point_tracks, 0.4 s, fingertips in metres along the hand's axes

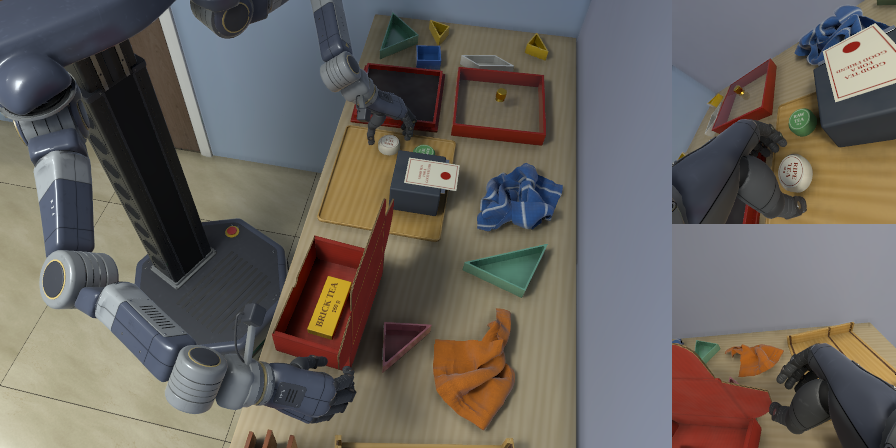R -4 227 916, 36 -3 93, 86 40 -32, 26, tips 15 26 124, 21 67 125, 4 67 126, -12 68 122, -28 70 109. L 129 -210 1412, 3 59 81, -98 18 -10, 72, tips 15 -3 125, 21 -91 125, 4 -90 125, -13 -90 122, -28 -93 108. Base. Camera 1863, -3 -59 -81
0: (300.1, 390.3, 0.804)
1: (319.7, 360.6, 0.924)
2: (344.8, 374.5, 0.909)
3 thumb: (0.015, 0.026, 0.124)
4 index: (0.021, 0.067, 0.125)
5 middle: (0.004, 0.067, 0.126)
6 ring: (-0.012, 0.068, 0.122)
7 little: (-0.028, 0.070, 0.109)
10: (390.9, 98.4, 1.316)
11: (369.9, 139.3, 1.408)
12: (406.8, 133.1, 1.417)
13 thumb: (0.015, -0.003, 0.125)
14 index: (0.021, -0.091, 0.125)
15 middle: (0.004, -0.090, 0.125)
16 ring: (-0.013, -0.090, 0.122)
17 little: (-0.028, -0.093, 0.108)
base: (0.000, 0.000, 0.000)

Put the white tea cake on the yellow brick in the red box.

0: (300.2, 390.4, 0.805)
1: (319.9, 360.6, 0.924)
2: (344.9, 374.5, 0.909)
3 thumb: (0.015, 0.026, 0.125)
5 middle: (0.004, 0.067, 0.125)
7 little: (-0.028, 0.071, 0.109)
10: (389.9, 106.4, 1.335)
11: (369.2, 146.3, 1.428)
12: (405.7, 140.1, 1.437)
13 thumb: (0.015, -0.004, 0.125)
17 little: (-0.028, -0.092, 0.108)
